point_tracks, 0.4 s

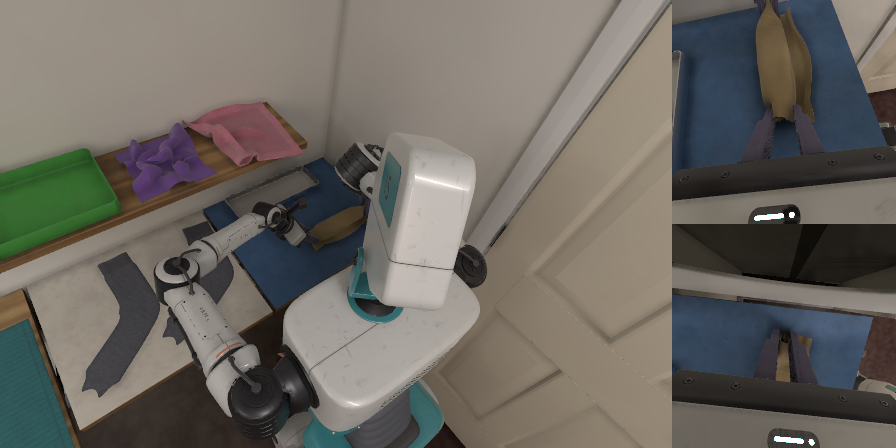R 100 -51 1357, -4 57 82, 59 67 -45, 15. L -79 39 1251, 40 24 88, 59 67 -45, 30. Base. Camera 1020, 12 -62 -77
0: (367.4, 185.9, 1.259)
1: (360.7, 205.1, 1.365)
2: (367.0, 211.8, 1.349)
10: (291.7, 226.3, 1.146)
11: (314.8, 240.6, 1.240)
12: (306.2, 229.9, 1.263)
base: (0.000, 0.000, 0.000)

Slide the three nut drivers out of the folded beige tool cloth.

0: (367.7, 186.1, 1.258)
1: (361.0, 205.4, 1.364)
2: (367.2, 212.0, 1.348)
10: (292.3, 226.8, 1.145)
11: (313.7, 239.1, 1.244)
12: (308.1, 232.2, 1.258)
